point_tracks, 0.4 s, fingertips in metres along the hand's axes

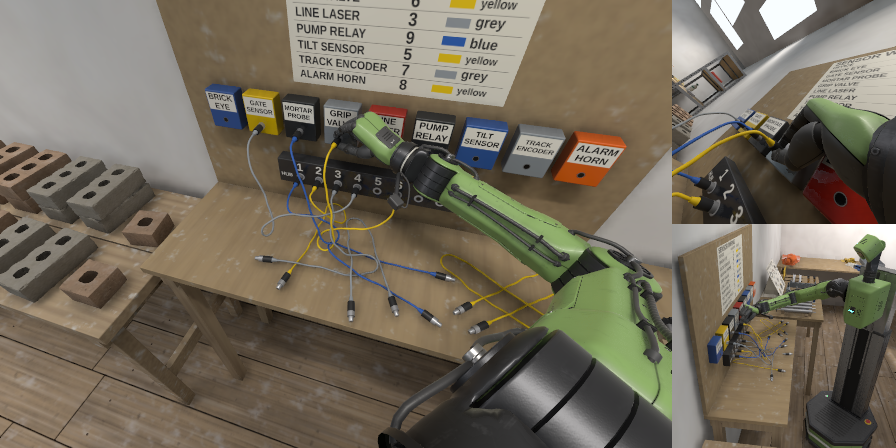R 11 -181 662, -59 -14 79, -46 -75 -47, 1, tips 20 35 124, 16 58 126, 7 45 63, -10 43 55. Base. Head -34 46. Camera 1415, 0 -70 -72
0: (379.8, 133.9, 0.567)
1: (342.5, 143.1, 0.667)
2: (338.1, 134.5, 0.657)
3 thumb: (0.020, 0.035, 0.124)
4 index: (0.016, 0.058, 0.126)
5 middle: (0.007, 0.045, 0.063)
6 ring: (-0.010, 0.043, 0.055)
base: (0.000, 0.000, 0.000)
head: (-0.599, 0.800)

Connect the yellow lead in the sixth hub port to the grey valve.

0: (377.9, 133.2, 0.564)
1: (341.8, 144.1, 0.666)
2: (337.4, 135.9, 0.657)
3 thumb: (0.020, 0.070, 0.106)
4 index: (0.023, 0.020, 0.104)
